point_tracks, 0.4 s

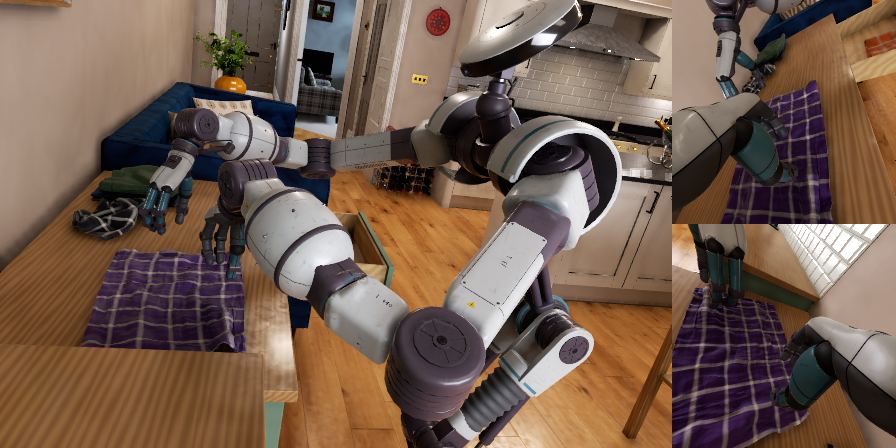R -403 -6 1200, -16 93 33, -35 26 -90, 56, tips 21 20 153, 30 96 155, 6 96 155. L -238 85 1053, -15 92 36, 57 38 -73, 55, tips 21 -20 153, 30 -96 155, 6 -96 154. Base. Camera 1436, 15 -92 -35
0: (171.1, 172.9, 1.160)
1: (178.3, 216.7, 1.234)
2: (157.9, 224.8, 1.166)
3: (0.021, 0.020, 0.153)
4: (0.030, 0.096, 0.155)
5: (0.006, 0.096, 0.155)
10: (227.0, 210.3, 1.011)
11: (230.1, 270.8, 1.026)
12: (215.7, 255.4, 1.081)
13: (0.021, -0.020, 0.153)
14: (0.030, -0.096, 0.155)
15: (0.006, -0.096, 0.154)
base: (0.000, 0.000, 0.000)

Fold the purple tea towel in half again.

0: (150.2, 177.9, 1.121)
1: (156.9, 221.8, 1.198)
2: (139.3, 232.2, 1.128)
3: (0.022, 0.020, 0.153)
10: (220.1, 204.7, 1.032)
11: (222.2, 264.3, 1.046)
12: (211.5, 249.2, 1.105)
